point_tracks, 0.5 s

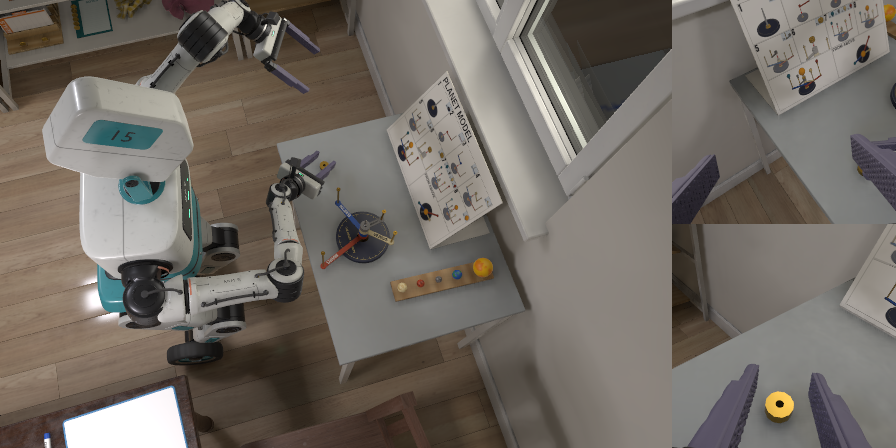R -37 -194 1780, 46 -47 75, 83 53 -18, 49. L -76 -436 1639, 70 41 59, -20 90 -39, 128. Base. Camera 1646, 3 -35 -93
0: (303.2, 175.5, 1.690)
1: (313.5, 153.8, 1.786)
2: (332.2, 165.4, 1.774)
10: (275.6, 42.9, 1.568)
11: (302.1, 89.4, 1.610)
12: (313.6, 47.4, 1.667)
base: (0.000, 0.000, 0.000)

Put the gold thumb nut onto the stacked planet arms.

0: (303.4, 177.2, 1.705)
1: (314.5, 156.1, 1.801)
2: (331.4, 166.5, 1.790)
